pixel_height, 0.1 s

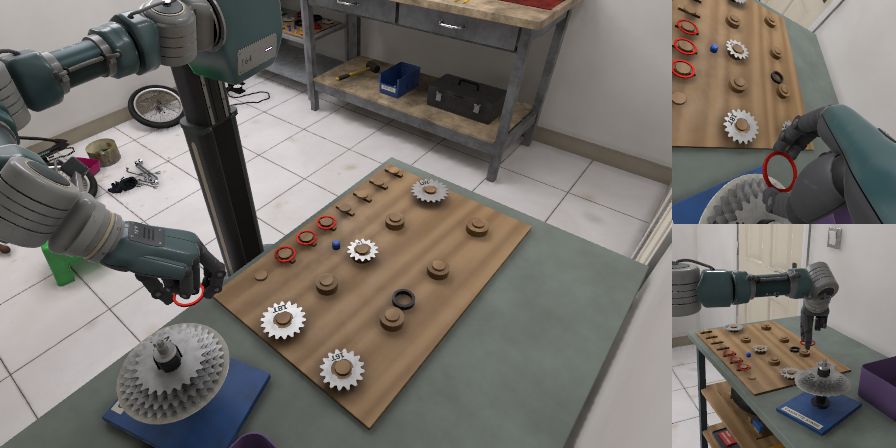R -221 463 383, 2 100 -2, 96 -2 29, 37, tips 15 22 124, 24 73 125, 6 74 125, -10 43 56, -22 42 51. Base. Camera 653, -2 67 74, 100 4 0

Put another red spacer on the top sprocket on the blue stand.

R159317188500501501485t501512498i499494499m500494499r500500500l501499501 B500500500
